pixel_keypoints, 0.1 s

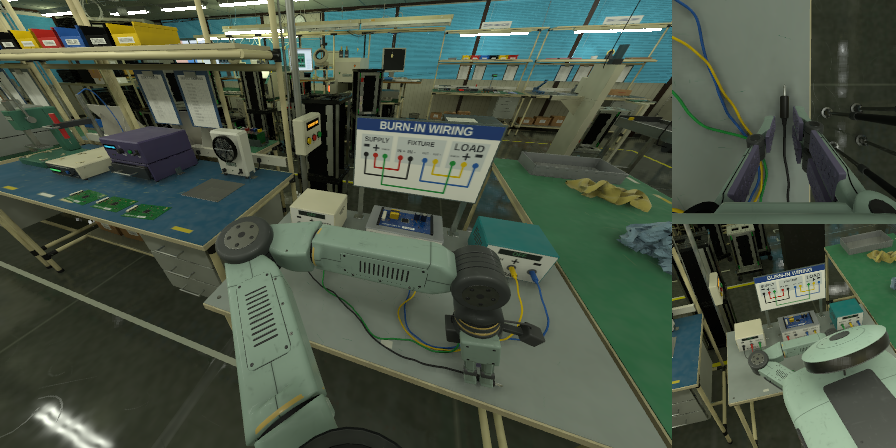R 273 279 434, 30 83 47, -33 55 -77, 22. Base. Camera 519, 0 -81 -58

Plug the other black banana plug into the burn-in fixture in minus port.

R644667508641704509645738510 B500500500
